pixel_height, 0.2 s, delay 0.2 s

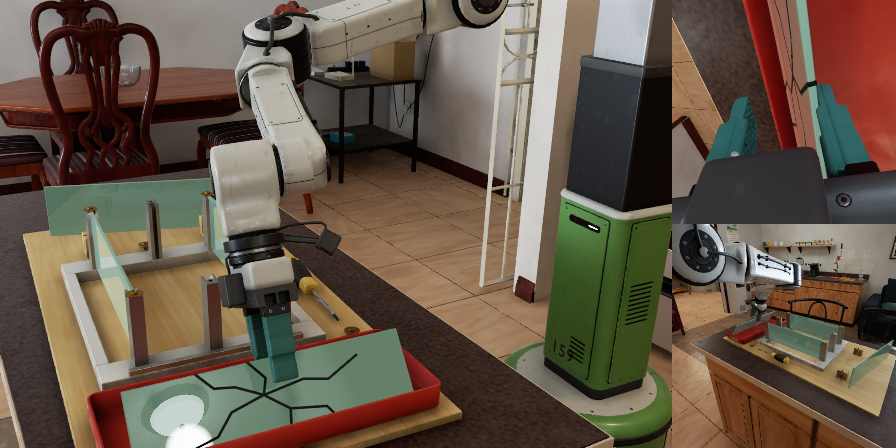R -64 455 748, 18 91 -38, -40 42 82, 46. Base. Camera 551, 0 35 94, 100 -1 0

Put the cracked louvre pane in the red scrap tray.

R271369085500500500499 B500500500
